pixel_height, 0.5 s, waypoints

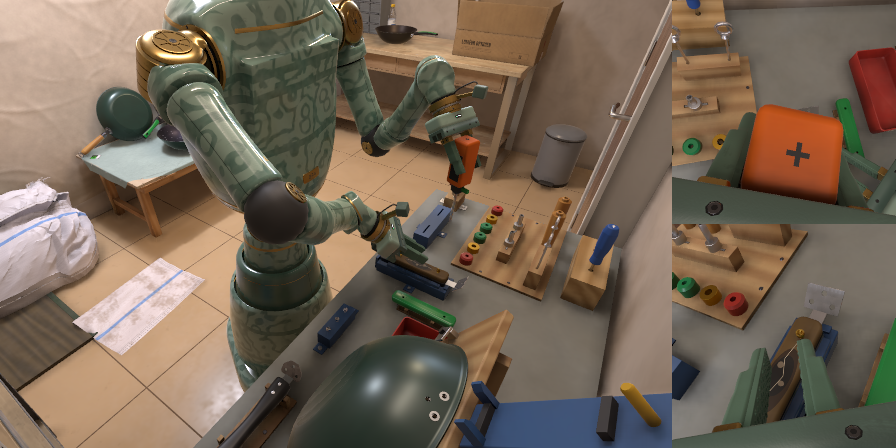R 198 600 688, 81 59 3, 3 2 -100, 23. L 291 411 766, 36 77 -53, -82 0 -57, 42. Base. Camera 700, 0 60 80, 100 0 0

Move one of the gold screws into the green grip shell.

R417246111503536519507 L507154303500500500490 B500500500
